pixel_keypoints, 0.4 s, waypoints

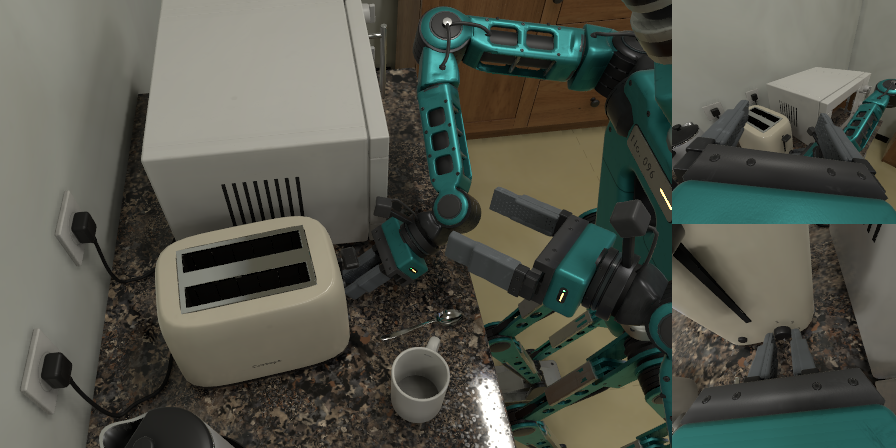R 26 97 1000, -76 56 34, -22 -70 68, 23. L 156 0 652, -80 -42 44, 60 -47 64, 94. Camera 1806, -4 -60 -80

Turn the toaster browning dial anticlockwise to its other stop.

R579555484517602511512569491 L753574500
